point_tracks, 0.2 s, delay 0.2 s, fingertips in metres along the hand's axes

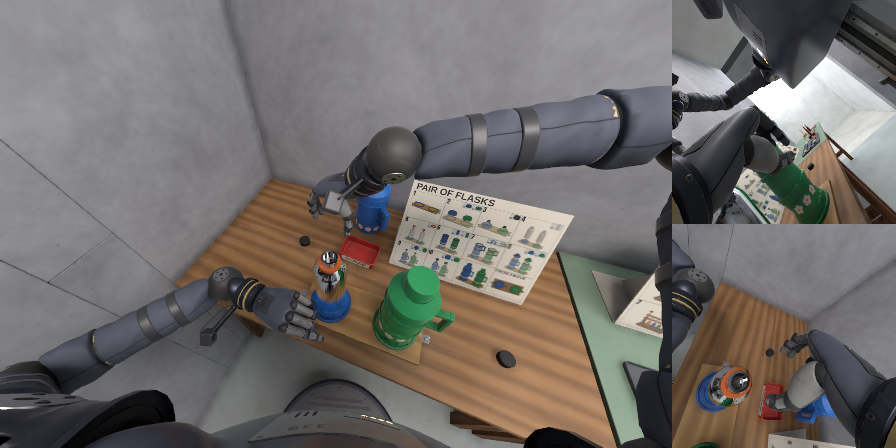R -8 -7 487, 2 66 75, -75 -49 45, 70, tips 15 4 124, 24 89 125, 7 89 125, -10 40 66, -21 39 59. L -42 223 449, 79 54 29, -47 22 85, 2, tips 15 -35 125, 16 -59 126, 6 -44 74, -10 -40 66, -21 -39 59. Base. Camera 1481, 0 -66 -75
0: (329.2, 174.8, 0.397)
1: (347.0, 230.4, 0.467)
2: (316.5, 210.3, 0.507)
3 thumb: (0.015, 0.004, 0.124)
4 index: (0.024, 0.089, 0.125)
5 middle: (0.007, 0.089, 0.125)
6 ring: (-0.010, 0.040, 0.066)
7 little: (-0.021, 0.039, 0.059)
10: (261.0, 308.8, 0.414)
11: (312.0, 333.1, 0.459)
12: (316.2, 335.3, 0.440)
13 thumb: (0.015, -0.035, 0.125)
14 index: (0.016, -0.059, 0.126)
15 middle: (0.006, -0.044, 0.074)
16 ring: (-0.010, -0.040, 0.066)
17 little: (-0.021, -0.039, 0.059)
base: (0.000, 0.000, 0.000)

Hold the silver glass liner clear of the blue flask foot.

0: (326.9, 207.8, 0.389)
1: (346.5, 256.8, 0.465)
2: (311.2, 238.8, 0.495)
3 thumb: (0.015, 0.005, 0.124)
10: (261.2, 308.6, 0.414)
11: (312.1, 332.9, 0.459)
12: (316.4, 335.2, 0.440)
14 index: (0.015, -0.059, 0.126)
16 ring: (-0.010, -0.040, 0.067)
